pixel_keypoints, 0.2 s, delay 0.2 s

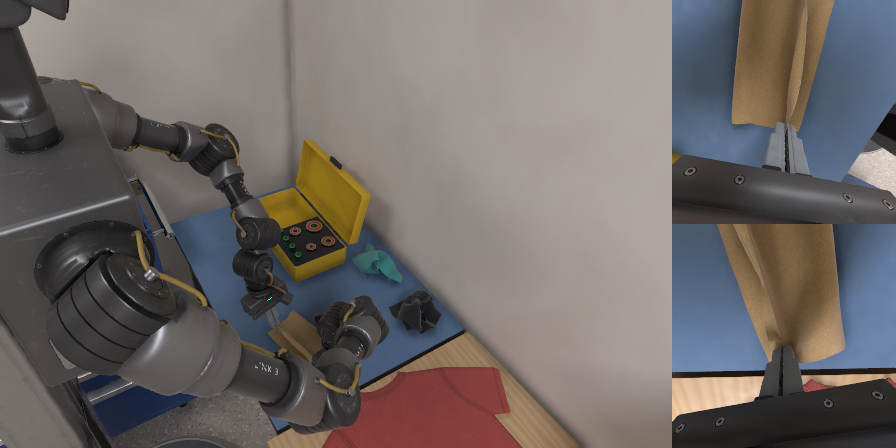R -2 371 1176, -3 76 65, 73 -42 53, 2. L -164 257 1285, 16 77 62, -73 52 -45, 2. Base. Camera 1072, 3 -76 -65

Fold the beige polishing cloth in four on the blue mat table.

R499690504495736505499730502 L425608507431658505441648508 B500500500
